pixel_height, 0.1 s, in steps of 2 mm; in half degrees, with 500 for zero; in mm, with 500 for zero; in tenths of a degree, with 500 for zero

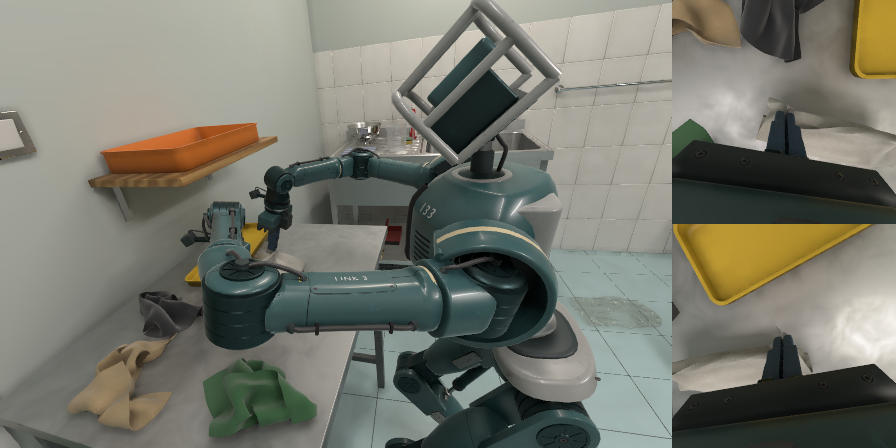R -230 425 805, -28 95 10, 35 1 94, 2. L -299 428 593, -27 96 11, 36 0 93, 2. Base. Camera 1330, -4 42 91, 99 10 0

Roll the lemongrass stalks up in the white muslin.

R271247446501500504501 L226295445501500504501 B500500500
